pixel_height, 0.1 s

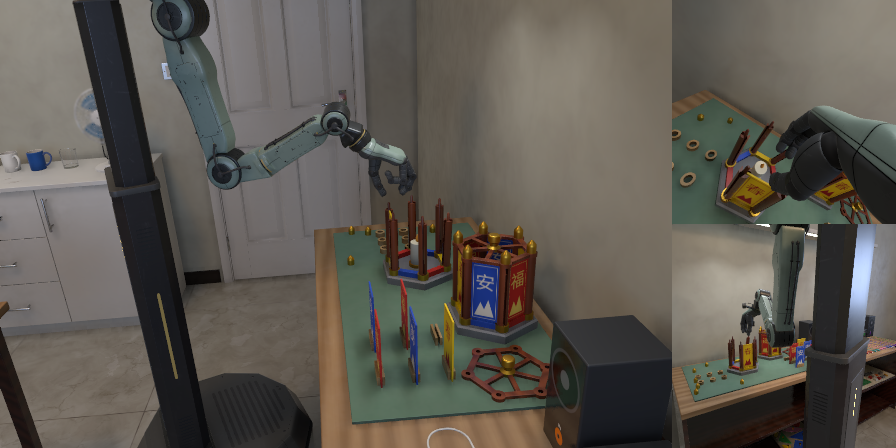R 123 500 1449, 9 99 9, 100 -9 2, 34, tips 19 30 149, 31 83 150, 9 83 149, -13 48 80. Base. Camera 774, -3 38 92, 100 7 0

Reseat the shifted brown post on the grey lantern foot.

R399178304501508503501t500500500i500500500m500500500r500500500
